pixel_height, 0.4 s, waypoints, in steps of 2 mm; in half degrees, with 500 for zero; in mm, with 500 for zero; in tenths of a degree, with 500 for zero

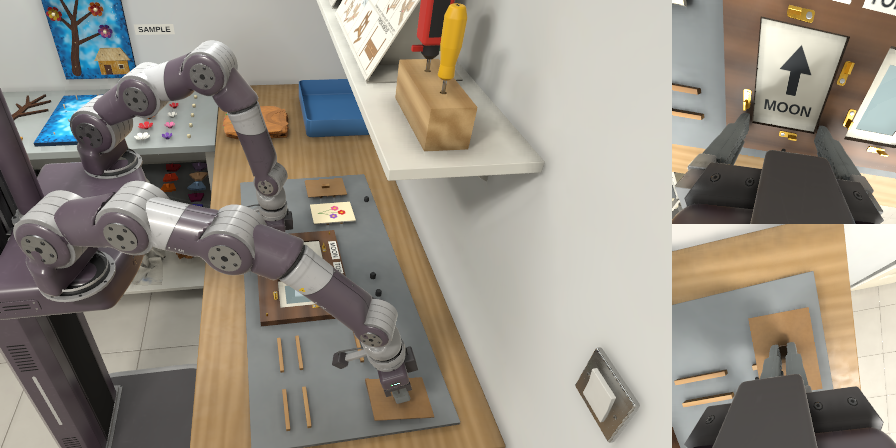R 154 871 566, 30 95 3, 14 -1 -99, 11. L -128 868 969, 1 100 2, 16 2 -99, 94. Base. Camera 1709, 2 62 78, 100 -3 0

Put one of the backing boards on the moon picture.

R400391419500500500496 L275249422500500500500 B500500500
